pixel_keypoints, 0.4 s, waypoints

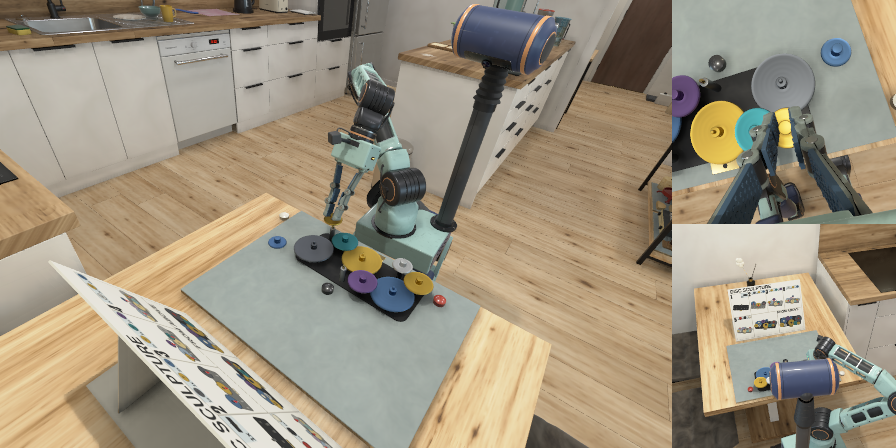R -5 -33 860, -35 91 23, -79 -42 45, 15. Base. Camera 1372, 9 -79 -61

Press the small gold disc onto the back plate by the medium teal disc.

R514416508500486511494481504
